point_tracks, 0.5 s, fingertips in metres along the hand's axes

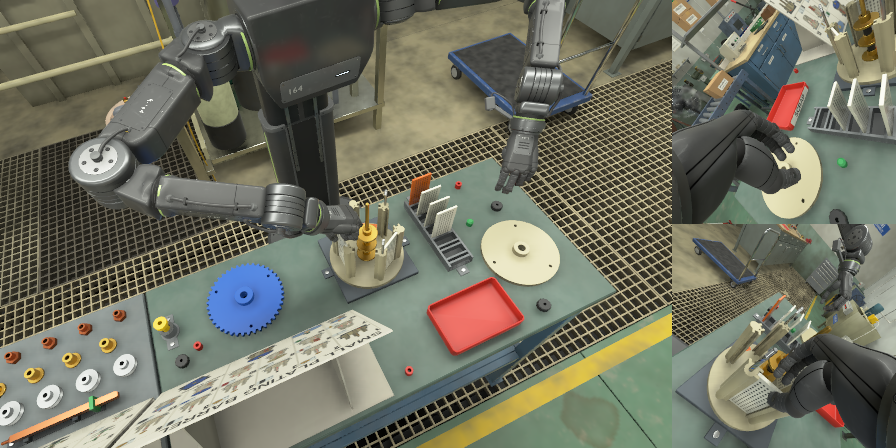R 11 22 811, 9 55 83, 90 -40 17, 16, tips 13 25 104, 20 54 106, 5 54 105, -8 34 55, -18 33 50. L 362 -91 854, 5 56 83, 25 -81 53, 17, tips 13 -24 104, 20 -55 105, 5 -54 105, -8 -34 55, -17 -32 50. Base. Camera 824, -6 -56 -82
0: (335.5, 198.8, 0.711)
1: (332.6, 237.2, 0.808)
2: (348.4, 230.1, 0.814)
3 thumb: (0.013, 0.025, 0.104)
4 index: (0.020, 0.054, 0.106)
5 middle: (0.005, 0.054, 0.105)
6 ring: (-0.008, 0.034, 0.055)
7 little: (-0.018, 0.033, 0.050)
10: (519.7, 140.6, 0.755)
11: (501.5, 174.7, 0.864)
12: (501.0, 187.5, 0.844)
13 thumb: (0.013, -0.024, 0.104)
14 index: (0.020, -0.055, 0.105)
15 middle: (0.005, -0.054, 0.105)
16 ring: (-0.008, -0.034, 0.055)
17 little: (-0.017, -0.032, 0.050)
base: (0.000, 0.000, 0.000)

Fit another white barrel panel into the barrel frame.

0: (310.5, 214.4, 0.662)
1: (310.4, 253.4, 0.758)
2: (327.7, 245.5, 0.765)
3 thumb: (0.013, 0.024, 0.104)
4 index: (0.020, 0.055, 0.106)
6 ring: (-0.008, 0.034, 0.056)
10: (485.0, 150.7, 0.741)
11: (467.8, 184.2, 0.851)
12: (473.4, 197.4, 0.830)
